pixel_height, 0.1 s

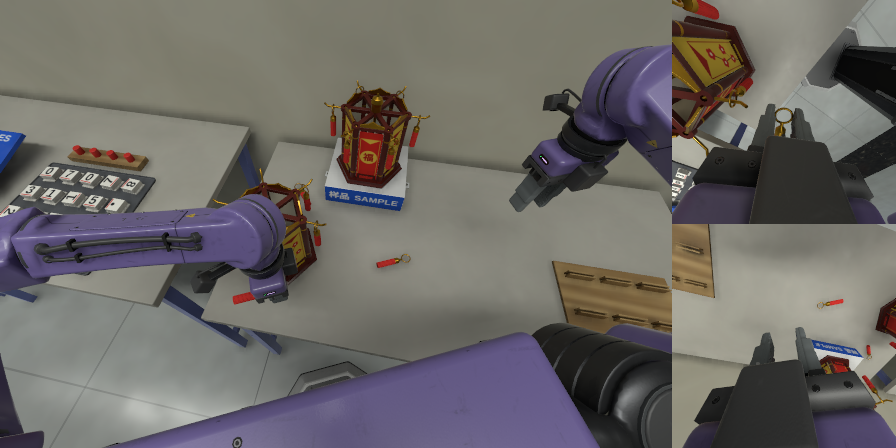R 342 391 302, 0 100 0, -97 0 -24, 33. L -109 505 181, 0 100 0, 26 0 -96, 26. Base. Head -14 57. Camera 712, 0 84 54, 100 0 0

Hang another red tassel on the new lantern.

R529198322 L244266233500472500475 B500500500 E500500
